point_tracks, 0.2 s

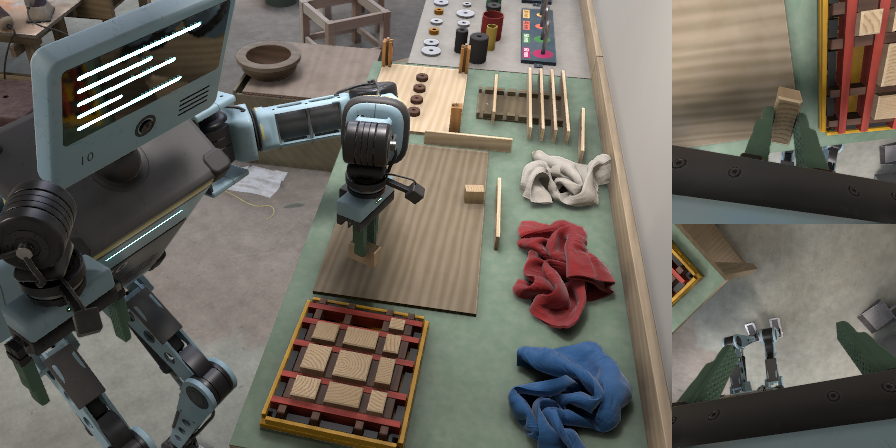R -304 164 853, 1 78 62, -60 50 -62, 110. L 52 36 1255, 1 78 62, -56 52 -65, 23. Base. Camera 930, -1 -78 -62
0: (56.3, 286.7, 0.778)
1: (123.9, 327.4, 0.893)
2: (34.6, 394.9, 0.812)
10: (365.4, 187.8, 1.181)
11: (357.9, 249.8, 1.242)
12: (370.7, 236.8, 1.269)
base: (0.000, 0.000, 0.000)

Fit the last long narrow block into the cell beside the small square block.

0: (56.5, 287.6, 0.779)
1: (124.0, 328.1, 0.894)
2: (34.7, 395.6, 0.813)
10: (366.4, 208.2, 1.142)
11: (363.0, 268.1, 1.209)
12: (367.6, 261.0, 1.223)
